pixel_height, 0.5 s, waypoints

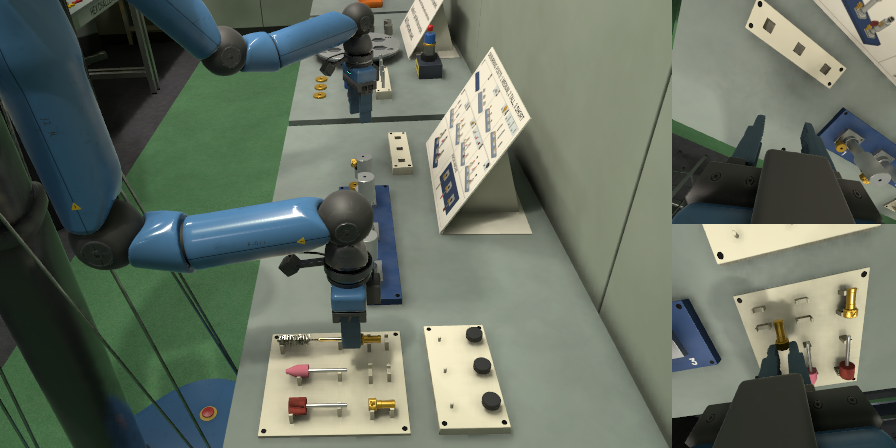R -9 643 616, 0 100 0, -2 0 -100, 16. L 31 564 1286, 0 100 0, 37 0 -93, 52. Base. Camera 707, -3 57 82, 100 5 0

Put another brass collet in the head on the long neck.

R330275094500500500484 L359112142500500500500 B500501500
